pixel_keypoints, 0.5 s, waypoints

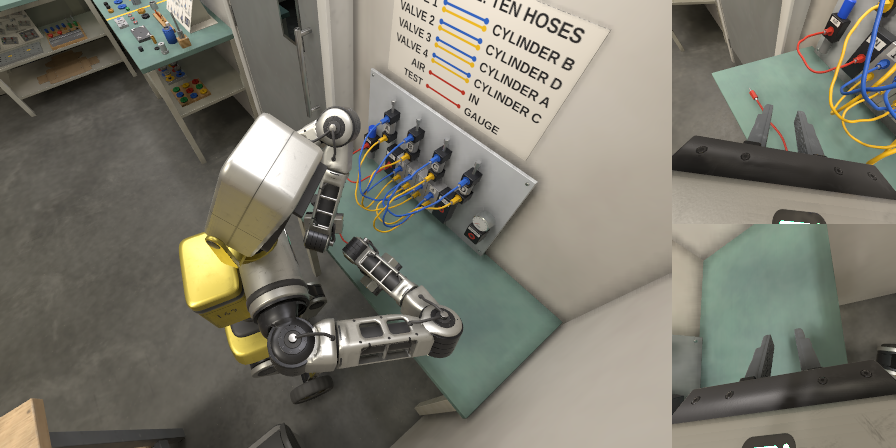R 190 202 938, 65 63 43, -68 74 -5, 30. L -24 -42 1016, 12 -40 91, 99 5 -11, 31. Base. Camera 986, -5 -53 -84

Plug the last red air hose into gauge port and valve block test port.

R528524567545567559531577553 L482480626486463620472468611 B500500500
